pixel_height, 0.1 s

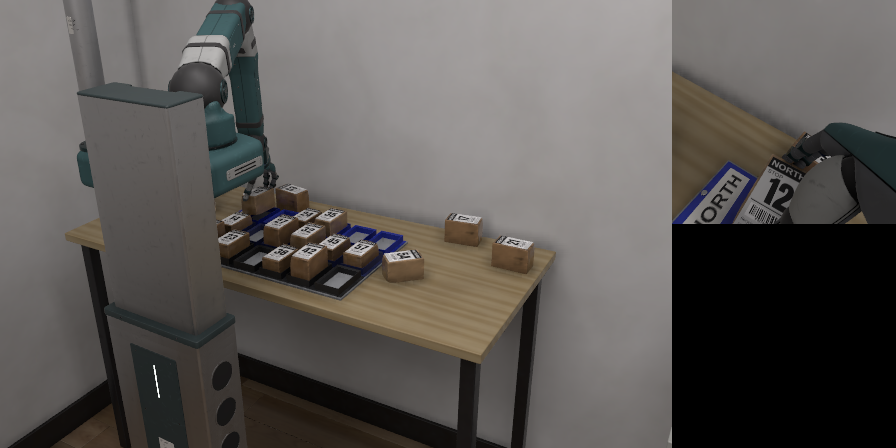R -257 758 1966, -30 94 15, 51 3 86, 92, tips 16 -7 125, 21 100 126, 4 100 125. Base. Camera 851, -1 40 91, 100 3 0

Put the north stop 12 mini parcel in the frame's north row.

R256191090500500500485t501516503i500488502m500495501 B500500500
